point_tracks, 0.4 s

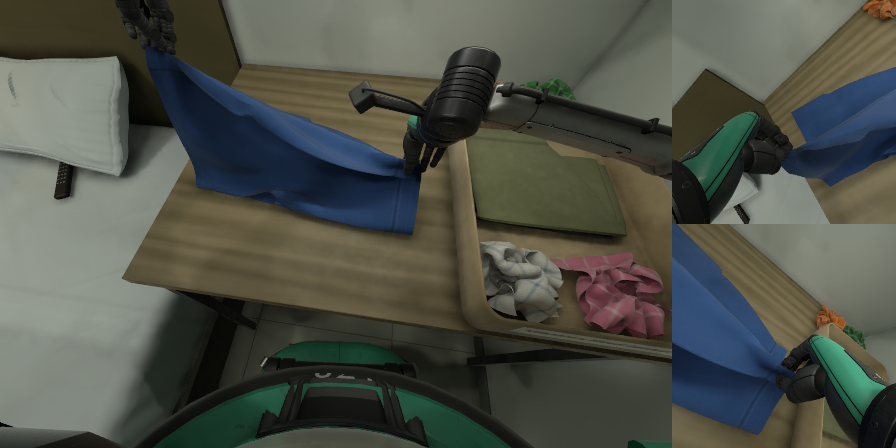R 132 -103 479, -1 57 82, 22 -80 56, 2, tips 15 42 122, 17 60 125, 4 59 125, -12 54 122, -28 56 109. L -264 -267 392, -3 61 79, -25 76 -60, 0, tips 16 -53 119, 21 -57 126, 4 -50 123, -12 -48 122, -28 -50 109. Base. Head 2 52. Camera 1253, -1 -49 -87
0: (426.5, 105.4, 0.381)
1: (406.4, 171.1, 0.473)
2: (407.3, 163.0, 0.485)
3: (0.015, 0.042, 0.122)
4: (0.017, 0.060, 0.125)
5: (0.004, 0.059, 0.125)
6: (-0.012, 0.054, 0.122)
7: (-0.028, 0.056, 0.109)
10: (106.0, -76.9, 0.297)
11: (154.4, 47.1, 0.386)
12: (163.1, 42.4, 0.398)
13: (0.016, -0.053, 0.119)
14: (0.021, -0.057, 0.126)
15: (0.004, -0.050, 0.123)
16: (-0.012, -0.048, 0.122)
17: (-0.028, -0.050, 0.109)
base: (0.000, 0.000, 0.000)
head: (0.041, 0.904)

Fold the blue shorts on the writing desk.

0: (426.3, 105.5, 0.385)
1: (406.6, 170.7, 0.477)
2: (407.3, 163.3, 0.488)
3: (0.020, 0.071, 0.106)
4: (0.020, 0.040, 0.117)
5: (0.005, 0.050, 0.121)
7: (-0.027, 0.057, 0.109)
10: (115.1, -70.9, 0.307)
11: (160.3, 48.7, 0.396)
12: (168.6, 44.0, 0.408)
13: (0.020, -0.073, 0.106)
14: (0.020, -0.034, 0.116)
15: (0.005, -0.044, 0.120)
16: (-0.012, -0.049, 0.122)
